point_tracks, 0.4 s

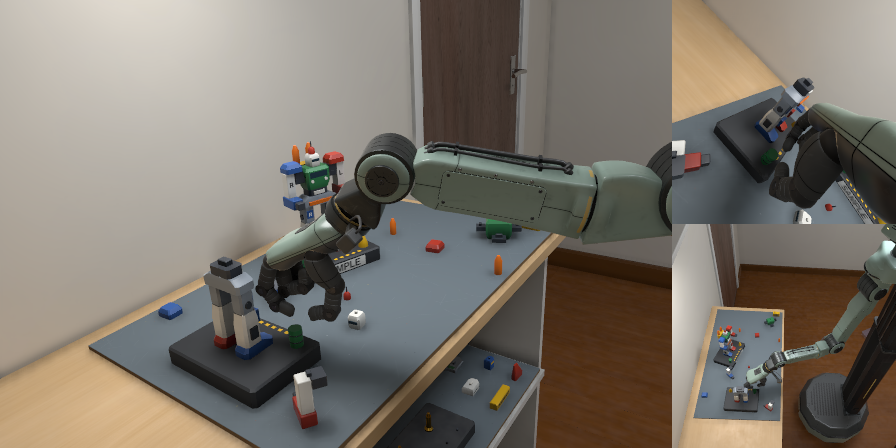R -50 134 784, 3 92 40, -91 -13 39, 12, tips 22 33 128, 25 74 130, 8 54 76, -13 52 68. Base. Camera 476, -8 -93 -36
0: (295.2, 240.3, 0.736)
1: (310.2, 317.8, 0.778)
2: (290.7, 313.5, 0.790)
3: (0.022, 0.033, 0.128)
4: (0.025, 0.074, 0.130)
5: (0.008, 0.054, 0.076)
6: (-0.013, 0.052, 0.068)
base: (0.000, 0.000, 0.000)

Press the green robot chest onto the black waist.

0: (333.3, 210.5, 0.778)
1: (350.6, 286.3, 0.815)
2: (328.7, 283.2, 0.829)
3: (0.022, 0.031, 0.128)
4: (0.024, 0.080, 0.131)
5: (0.008, 0.052, 0.088)
6: (-0.013, 0.049, 0.078)
